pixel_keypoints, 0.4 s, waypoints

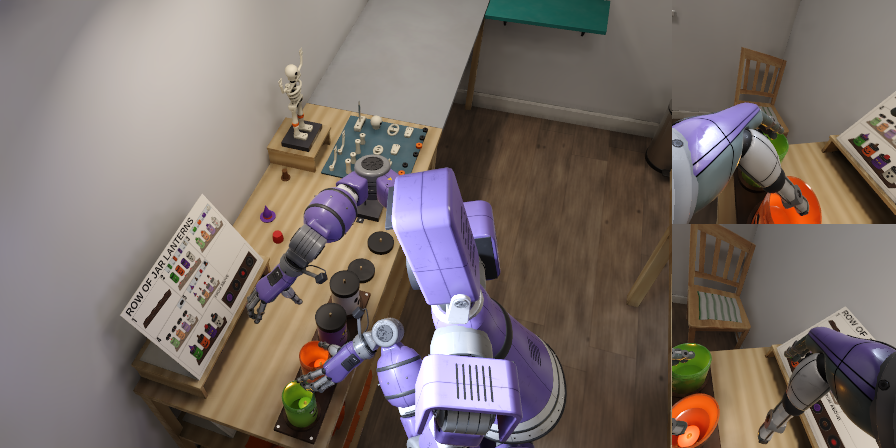R -148 216 1475, 3 64 76, -91 34 -25, 96, tips 15 -12 123, 21 104 125, 4 106 126, -13 107 122. L -60 355 1494, -68 15 71, 43 -70 56, 96, tips 15 9 124, 21 -103 125, 4 -103 126, -12 -103 121. Base. Camera 1552, -6 -64 -77

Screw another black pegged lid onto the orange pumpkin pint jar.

R460531544479552549449595532t499500500i500501500r500500500 L520707568491673552474729553t500500500m500500500 B500500500
